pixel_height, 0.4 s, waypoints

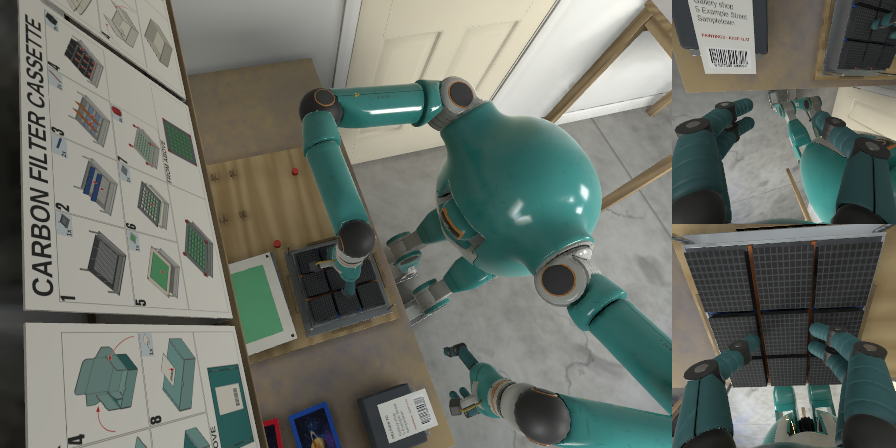R 118 930 282, -1 100 -1, -30 1 95, 55, tips 0 -36 146, 12 36 147, -12 36 147. L 332 818 55, -13 94 30, -28 -33 90, 67, tips 0 43 145, 12 -42 147, -12 -42 147. Base. Camera 1004, 10 91 41, 99 -11 0

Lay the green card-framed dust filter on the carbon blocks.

R339275073500500500513t500494500i500506500m500507500 L454373186500500500499t500500500i500500500m500500500 B500500500
